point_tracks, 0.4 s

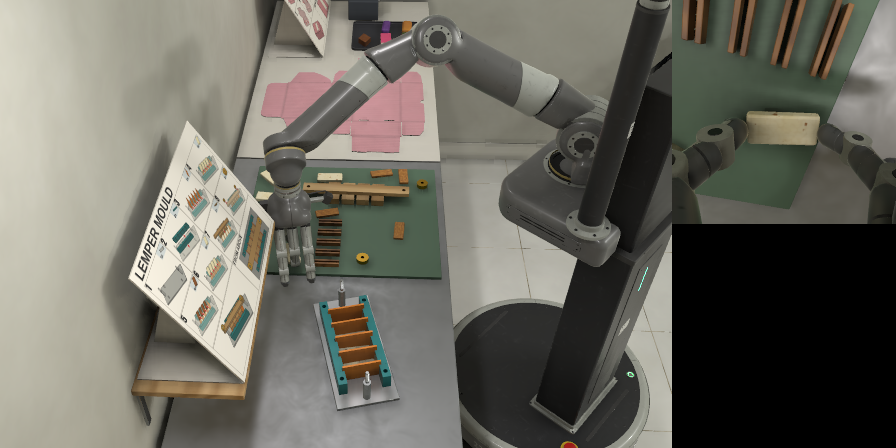R -105 57 1742, 2 75 66, 17 65 -75, 61, tips 0 -44 176, 30 104 172, 0 40 178, -30 105 171. Base. Camera 1269, -2 -74 -68
0: (288.3, 208.6, 1.663)
1: (289.4, 235.7, 1.772)
2: (293.6, 258.5, 1.712)
3: (0.000, -0.044, 0.176)
4: (0.030, 0.104, 0.172)
5: (0.000, 0.040, 0.178)
6: (-0.030, 0.105, 0.171)
base: (0.000, 0.000, 0.000)

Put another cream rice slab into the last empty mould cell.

0: (312.6, 207.8, 1.593)
1: (317.5, 238.2, 1.697)
2: (310.7, 257.5, 1.648)
3: (0.000, -0.040, 0.175)
4: (0.030, 0.101, 0.173)
5: (0.000, 0.034, 0.177)
6: (-0.030, 0.100, 0.173)
